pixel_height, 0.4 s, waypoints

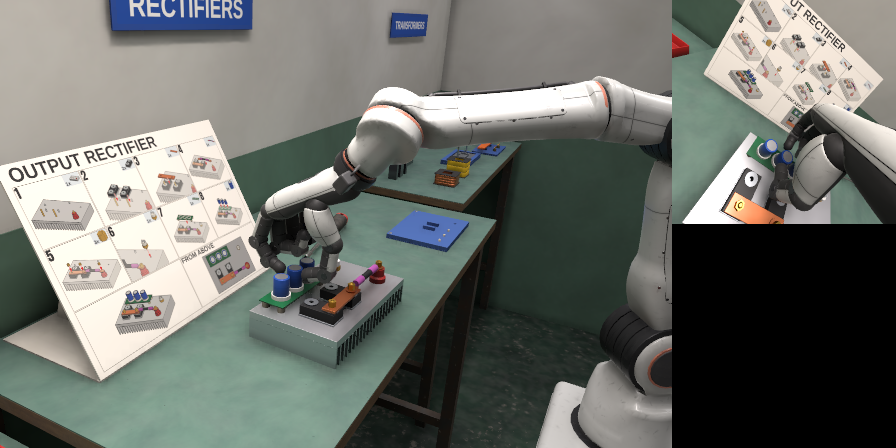R -41 402 799, 0 100 0, -89 0 46, 15, tips 24 41 154, 24 92 156, 9 61 99, -14 58 85, -31 58 77. Base. Camera 476, 2 36 93, 100 -6 0

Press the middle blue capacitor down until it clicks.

R294273081500500500501t500500500i500500500m500502506r500501506l501498507 B500500500
